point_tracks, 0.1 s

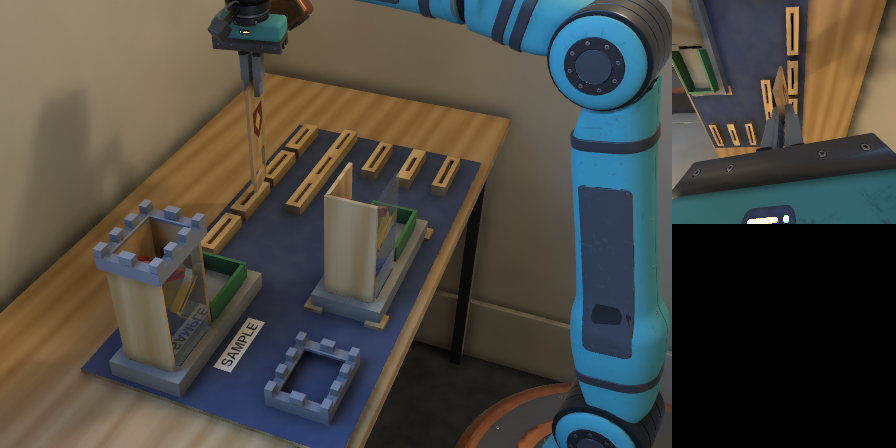R -135 -223 1279, 0 80 60, -98 -12 16, 5. Camera 842, 0 -80 -60
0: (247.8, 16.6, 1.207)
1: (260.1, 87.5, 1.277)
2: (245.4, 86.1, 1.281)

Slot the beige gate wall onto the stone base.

0: (266.1, 15.0, 1.182)
1: (276.3, 86.8, 1.253)
2: (263.8, 86.8, 1.253)
